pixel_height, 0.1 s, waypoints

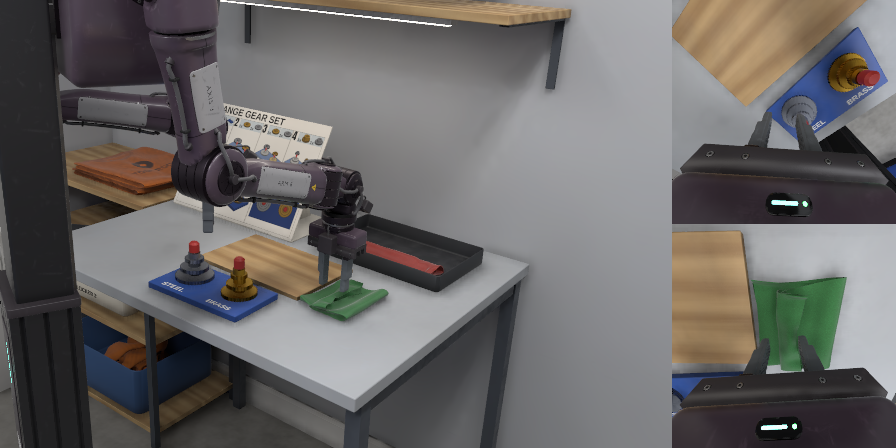R 26 633 1330, -2 100 1, 83 3 -55, 40. L -243 551 1418, 0 100 0, 12 0 -99, 34. Base. Camera 674, 2 36 93, 100 -5 0

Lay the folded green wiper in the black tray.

R341271059499455501500 L208222124500501500500 B500500500
